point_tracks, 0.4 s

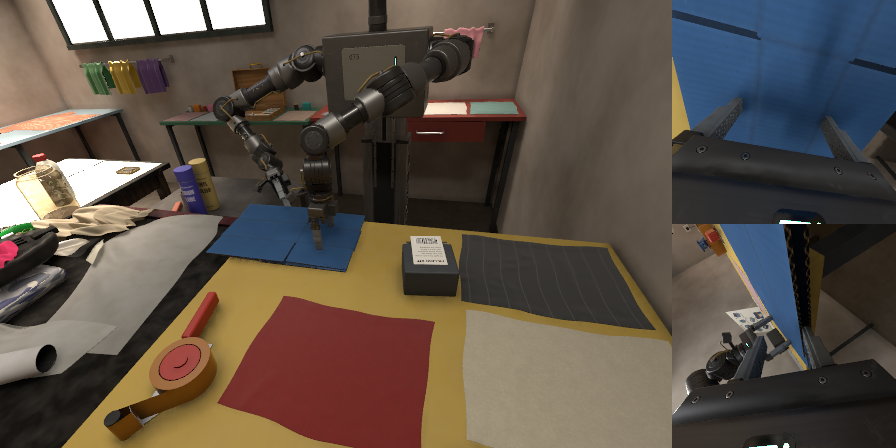R -180 -80 1110, 37 74 -56, 20 53 83, 51. L -33 30 957, 8 83 55, 27 -54 79, 110. Base. Camera 1366, -8 -84 -54
0: (275.3, 178.1, 1.177)
1: (280.8, 194.5, 1.081)
2: (287.4, 206.2, 1.139)
10: (320.1, 198.3, 0.892)
11: (330.1, 221.3, 1.009)
12: (317.3, 245.6, 0.905)
base: (0.000, 0.000, 0.000)

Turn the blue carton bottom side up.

0: (274.2, 176.7, 1.168)
1: (279.6, 193.1, 1.071)
2: (286.3, 205.0, 1.129)
10: (320.4, 200.3, 0.896)
11: (330.8, 223.0, 1.013)
12: (317.8, 247.4, 0.910)
